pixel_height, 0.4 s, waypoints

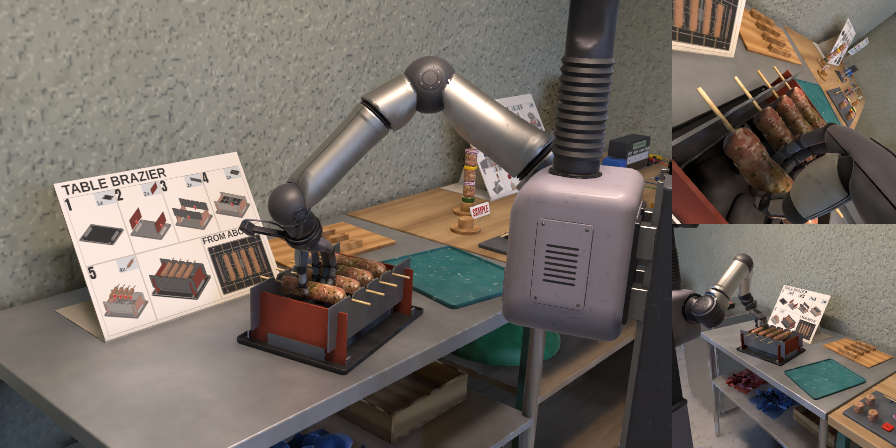R -33 532 1318, 1 100 1, 46 -1 89, 32, tips 12 16 105, 18 61 106, 4 60 105, -11 61 102. Base. Camera 641, 1 30 95, 100 -2 0

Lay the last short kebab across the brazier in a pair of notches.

R313275128500500500516t500490500i499512500m499515500r500513500 B500500500
